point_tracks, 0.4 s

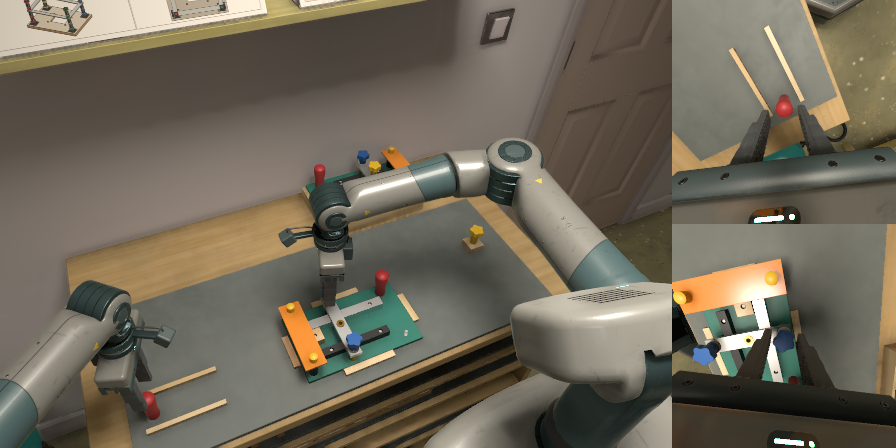R -16 147 1141, -3 69 72, -8 -72 69, 40. L -353 302 951, -3 69 72, 9 72 -69, 45. Base. Camera 1014, 3 -69 -72
0: (328.7, 255.0, 1.054)
1: (328.7, 302.1, 1.120)
2: (326.7, 279.7, 1.162)
10: (123.3, 355.9, 0.864)
11: (137.6, 406.8, 0.929)
12: (143.5, 373.1, 0.973)
base: (0.000, 0.000, 0.000)

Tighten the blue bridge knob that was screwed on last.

0: (328.9, 254.9, 1.055)
1: (340.6, 295.2, 1.134)
2: (315.3, 286.1, 1.149)
10: (123.3, 355.9, 0.865)
11: (137.6, 406.7, 0.929)
12: (143.5, 373.1, 0.974)
